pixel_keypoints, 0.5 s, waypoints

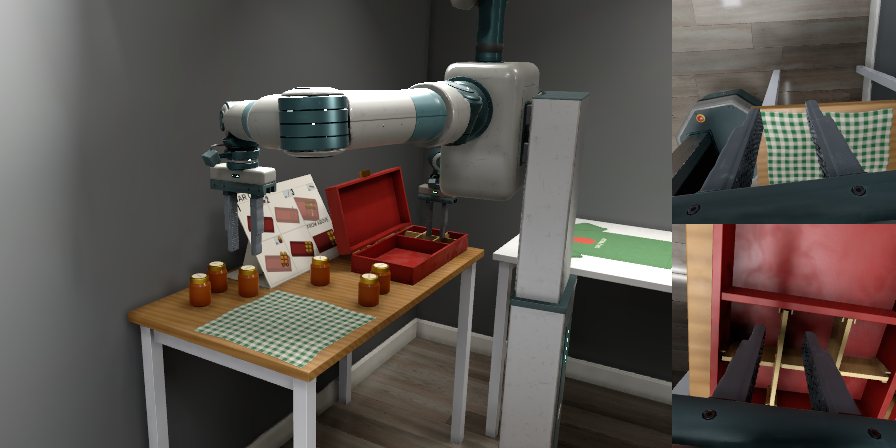R 346 33 2257, -2 96 27, -84 -16 52, 39. L -187 46 1333, -1 97 26, -89 -13 44, 46. Base. Camera 700, 1 -96 -26

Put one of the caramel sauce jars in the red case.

R576453476586509466559503474 L407447500 B500500500
